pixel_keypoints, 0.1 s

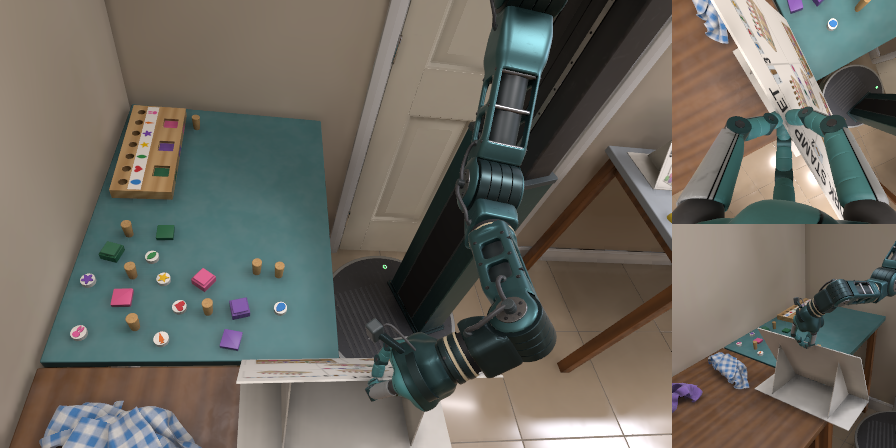R 67 241 671, -45 41 79, 76 -29 59, 0, tips 0 -7 151, 9 5 150, -5 3 152. Base. Camera 919, 16 -62 -77

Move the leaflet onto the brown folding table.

R589730501534756493550738508t500518488i478487484m524486481 B500500500
